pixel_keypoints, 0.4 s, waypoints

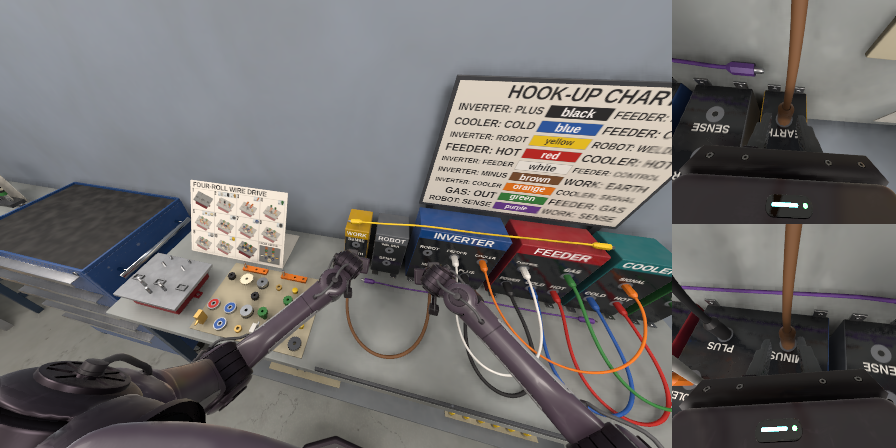R 328 174 769, 32 14 94, -95 2 32, 36. L 65 138 818, 15 12 98, -97 -15 17, 36. Base. Camera 1607, 0 -75 -66

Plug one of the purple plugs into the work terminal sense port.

R612573318616574340600570344 L500537332498543355512544356 B500500500
